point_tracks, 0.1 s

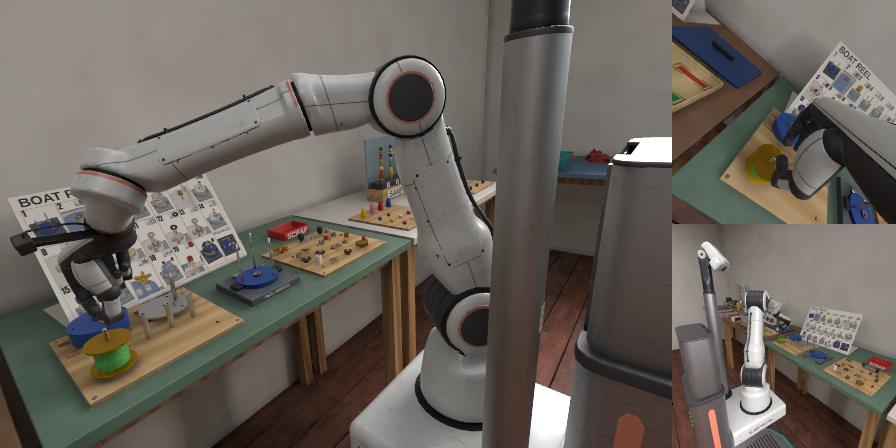R -415 168 647, 4 94 34, -81 -17 57, 8, tips 24 45 154, 25 88 157, 9 62 105, -14 57 94, -30 55 85. Base. Camera 426, -8 -95 -30
0: (83.7, 256.0, 0.607)
1: (105.3, 319.9, 0.639)
2: (98.3, 314.9, 0.655)
3: (0.024, 0.045, 0.154)
4: (0.025, 0.088, 0.157)
5: (0.009, 0.062, 0.105)
6: (-0.014, 0.057, 0.094)
7: (-0.030, 0.055, 0.085)
base: (0.000, 0.000, 0.000)

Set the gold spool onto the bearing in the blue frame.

0: (85.4, 261.1, 0.609)
1: (106.8, 324.6, 0.641)
2: (99.8, 319.5, 0.657)
4: (0.025, 0.087, 0.157)
5: (0.009, 0.062, 0.106)
